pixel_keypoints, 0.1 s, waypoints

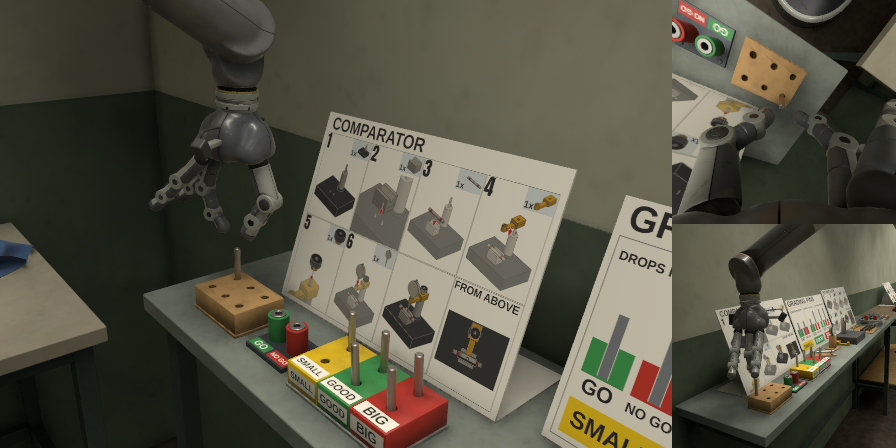R -152 -2 983, -7 92 38, -90 -23 38, 24, tips 0 -24 176, 30 125 157, 0 23 179, -30 122 159. Camera 481, 1 -93 -36

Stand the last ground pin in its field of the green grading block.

R399381503411501502385489504t500499500i500499501m500500500r500503497
